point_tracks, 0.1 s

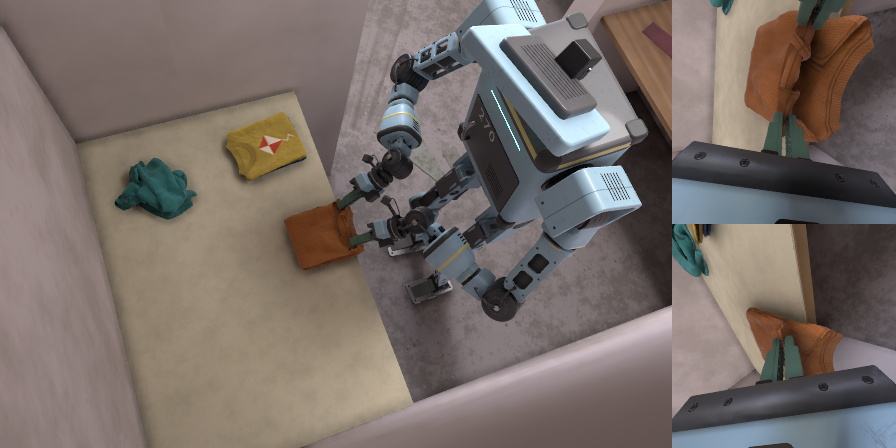R 20 -58 1773, -75 55 37, 51 12 85, 5. L 57 51 1734, -84 30 45, 50 12 85, 7. Base. Camera 1670, 11 -36 -93
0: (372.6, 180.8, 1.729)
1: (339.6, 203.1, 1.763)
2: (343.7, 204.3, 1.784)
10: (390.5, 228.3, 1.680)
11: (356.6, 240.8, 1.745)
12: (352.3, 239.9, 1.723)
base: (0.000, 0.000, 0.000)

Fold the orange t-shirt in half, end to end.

0: (374.7, 180.9, 1.735)
1: (341.8, 203.1, 1.769)
2: (345.4, 204.3, 1.788)
10: (392.1, 228.7, 1.685)
11: (358.2, 241.2, 1.751)
12: (353.9, 240.3, 1.728)
